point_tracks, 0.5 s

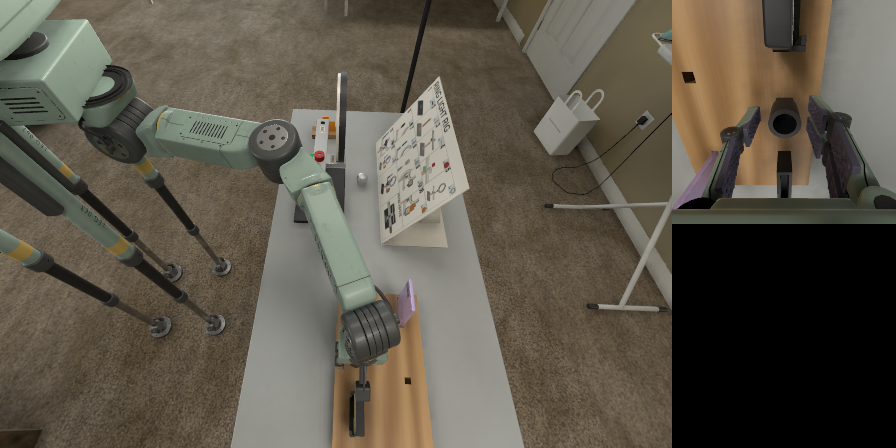R 45 285 638, -1 54 84, -100 -4 1, 54. Base. Camera 1475, 2 -54 -84
0: (360.9, 345.5, 0.537)
1: (373.2, 357.4, 0.638)
2: (338.8, 355.9, 0.638)
base: (0.000, 0.000, 0.000)

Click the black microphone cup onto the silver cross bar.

0: (360.5, 345.4, 0.538)
1: (362.6, 357.1, 0.638)
2: (348.9, 356.4, 0.638)
